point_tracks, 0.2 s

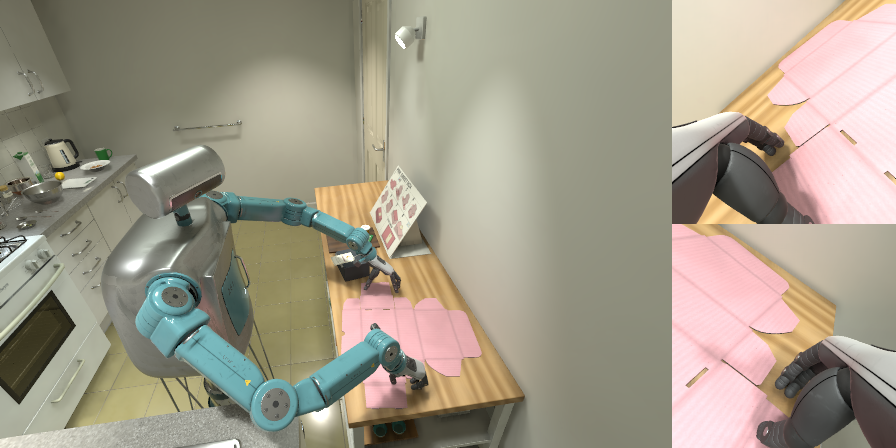R 194 449 942, -11 77 63, 99 10 5, 40, tips 15 19 124, 21 74 125, 4 74 125. L 174 247 1269, -5 92 40, -100 -6 2, 96, tips 15 12 123, 21 -106 124, 4 -106 125. Base. Camera 911, -6 -85 -52
0: (413.8, 359.2, 0.867)
1: (392.6, 379.8, 0.941)
2: (413.2, 381.5, 0.944)
3: (0.015, 0.019, 0.124)
4: (0.021, 0.074, 0.125)
5: (0.004, 0.074, 0.125)
10: (383.7, 260.2, 1.221)
11: (365.3, 286.5, 1.270)
12: (395.5, 288.4, 1.268)
13: (0.015, 0.012, 0.123)
14: (0.021, -0.106, 0.124)
15: (0.004, -0.106, 0.125)
base: (0.000, 0.000, 0.000)

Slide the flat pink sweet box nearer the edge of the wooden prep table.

0: (413.1, 362.0, 0.872)
1: (392.1, 382.2, 0.947)
2: (412.7, 383.9, 0.949)
3: (0.015, 0.020, 0.124)
4: (0.021, 0.075, 0.126)
10: (383.5, 262.6, 1.227)
11: (365.3, 288.7, 1.276)
12: (395.4, 290.5, 1.273)
